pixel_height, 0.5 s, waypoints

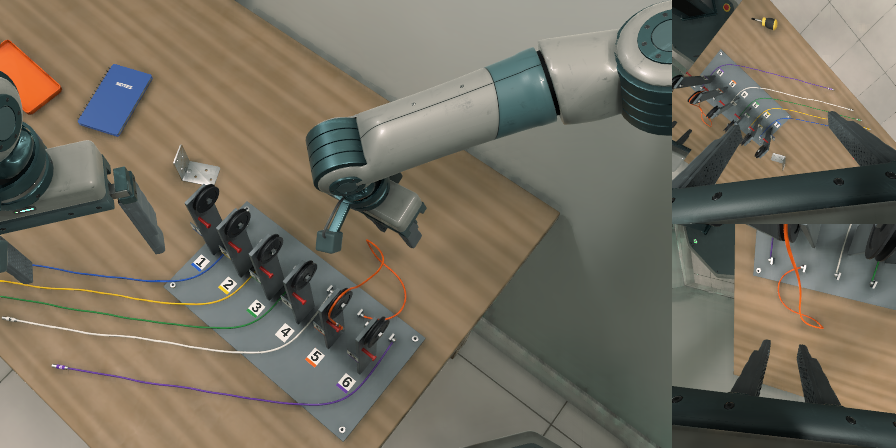R 53 903 410, 29 95 8, -78 18 59, 40. L -284 651 274, 0 100 0, -97 0 -23, 128. Camera 1041, -4 91 42, 100 4 0

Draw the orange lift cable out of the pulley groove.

R359291145480510519500 L089253390500500500500
